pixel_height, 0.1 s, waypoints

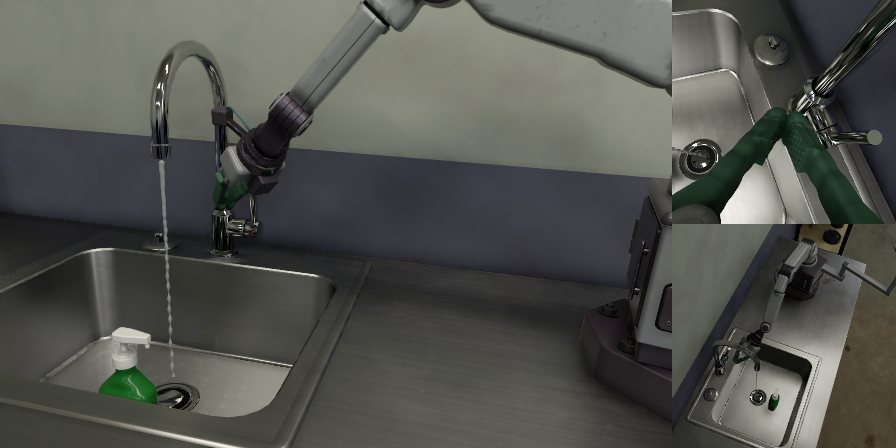R -168 211 797, -52 68 52, 71 -1 71, 0. Camera 336, 1 29 96, 100 -5 0

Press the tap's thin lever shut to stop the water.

R224198125500500500501
